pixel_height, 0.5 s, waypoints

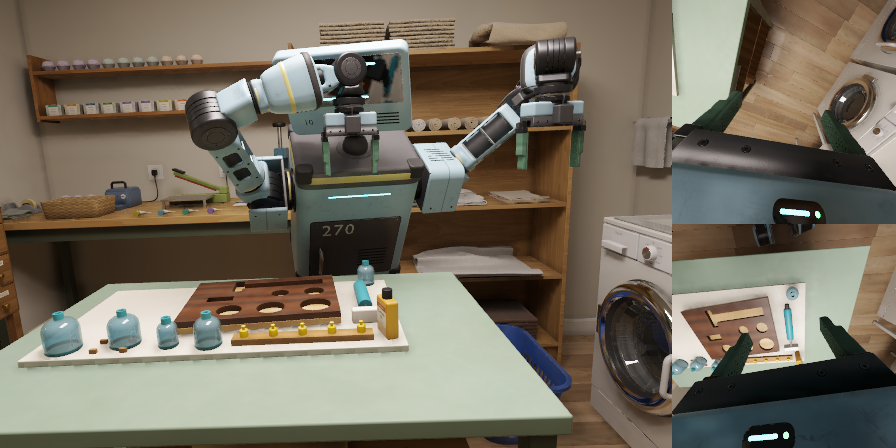R 31 63 970, 0 100 0, 99 0 15, 94. L 440 62 908, 0 100 0, 98 0 17, 110. Base. Camera 344, -1 19 98, 100 4 0

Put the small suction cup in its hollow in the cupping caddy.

R365253086500518500461 L548162281 B500500500
